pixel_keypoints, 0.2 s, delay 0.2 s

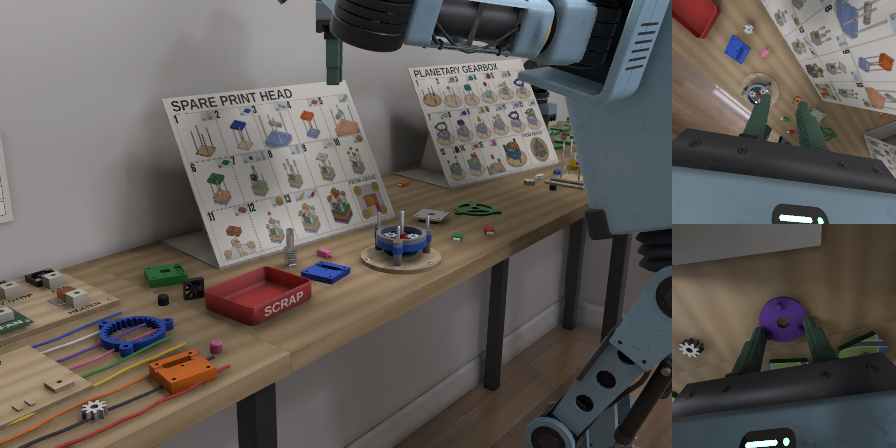R 564 -229 2067, -1 95 31, -71 -22 67, 48. L -3 -247 1203, 0 95 31, 11 -30 95, 33. Base. Camera 429, 0 -95 -30

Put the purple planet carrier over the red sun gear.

R697315499702379501685375497 B500500500
